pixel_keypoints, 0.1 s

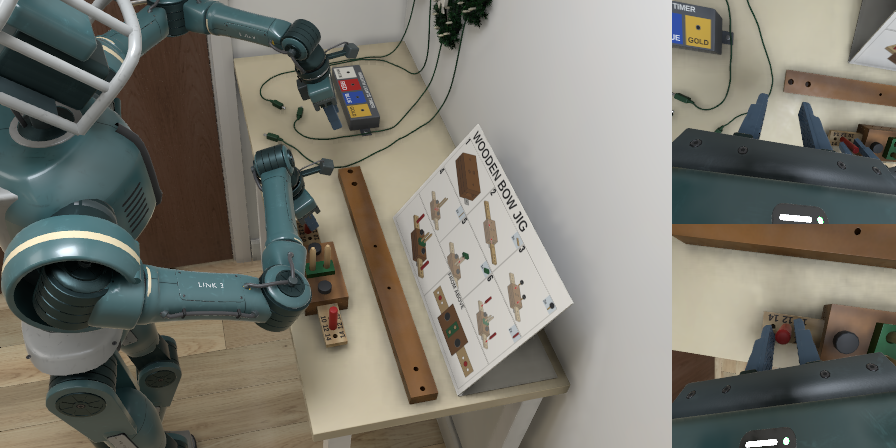R -58 -10 1510, 27 49 83, 54 64 -55, 26. L -3 -231 1559, 31 60 74, 13 74 -66, 40. Base. Camera 1185, 3 -67 -75

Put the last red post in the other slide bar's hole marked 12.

R453443496 L479275500 B500500500
